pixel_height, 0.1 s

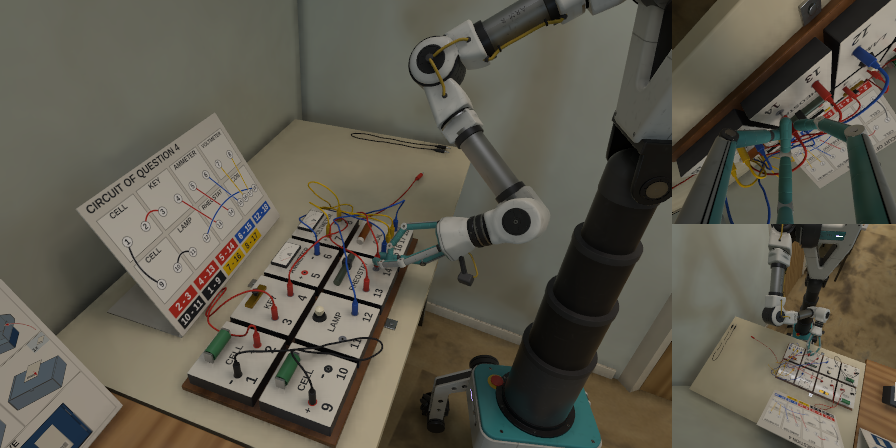R 97 639 737, -79 54 29, -60 -79 -14, 18, tips 0 4 195, 17 12 197, 19 -9 178. Base. Camera 711, 0 60 80, 100 0 0

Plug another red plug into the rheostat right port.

R380258065500500500485t500505498i484489494m499498500
